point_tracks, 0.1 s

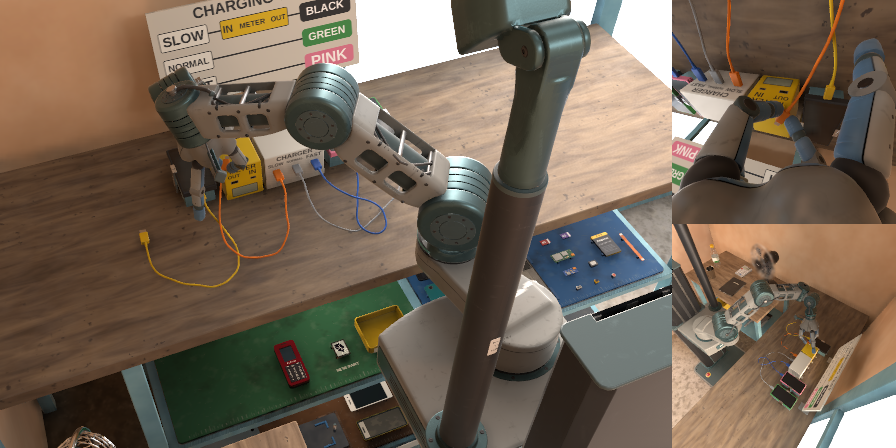R -213 -114 1490, 15 35 92, -92 -29 26, 9, tips 0 -14 158, 110 0 149, 0 14 158, -109 0 149. Base. Camera 1123, 0 -68 -74
0: (203.3, 134.4, 1.379)
1: (229.5, 165.2, 1.487)
2: (215.9, 161.0, 1.494)
3: (0.000, -0.014, 0.158)
4: (0.110, 0.000, 0.149)
5: (0.000, 0.014, 0.158)
6: (-0.109, 0.000, 0.149)
base: (0.000, 0.000, 0.000)

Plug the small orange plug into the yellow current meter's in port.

0: (203.5, 135.7, 1.382)
1: (227.4, 165.7, 1.490)
2: (218.1, 162.8, 1.495)
3: (0.000, -0.011, 0.157)
4: (0.111, 0.000, 0.148)
5: (0.000, 0.009, 0.155)
6: (-0.112, 0.000, 0.148)
